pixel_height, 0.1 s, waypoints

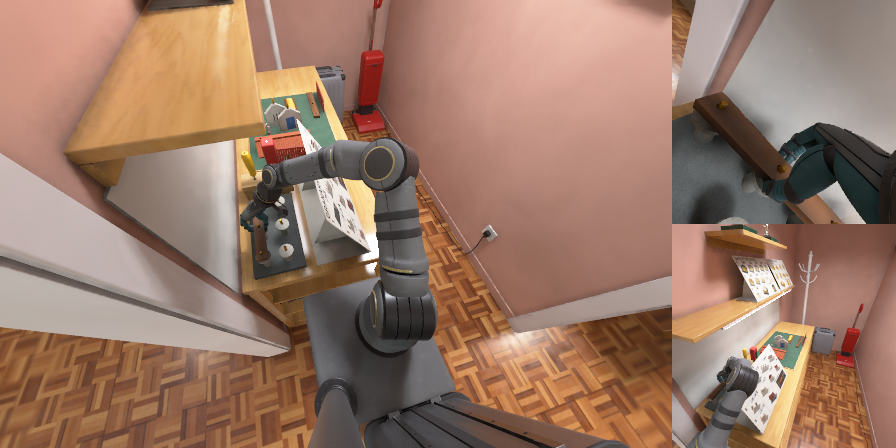R -252 622 379, 0 100 0, -96 0 -28, 28, tips 13 18 105, 18 59 106, 4 59 105. Base. Head -15 58. Camera 715, 0 85 53, 100 0 0

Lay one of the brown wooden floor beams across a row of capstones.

R258226091500500500502t500500500i500502500m500502500 B500500500 E501498
